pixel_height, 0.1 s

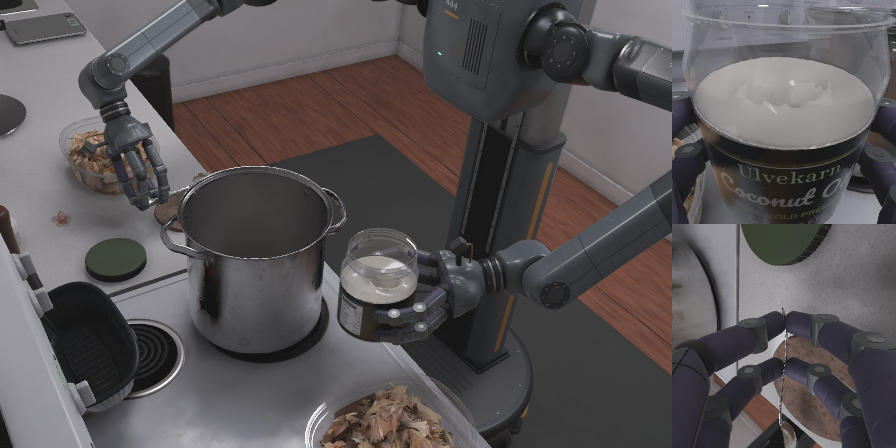R -328 933 1253, 42 76 -50, -53 65 54, 0, tips 22 -6 175, 22 9 175, -22 8 175, -22 -9 176. L 119 833 881, -97 17 -15, -15 -1 99, 106, tips 22 63 176, 22 -62 177, -22 -64 176, -22 64 176. Camera 1006, 4 61 79, 100 -6 0

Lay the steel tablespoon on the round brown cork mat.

R151199070500500500500t500517491i500478489m499480490r500516493 L375294176500500500485t500472498i500544494m500545494r500455494
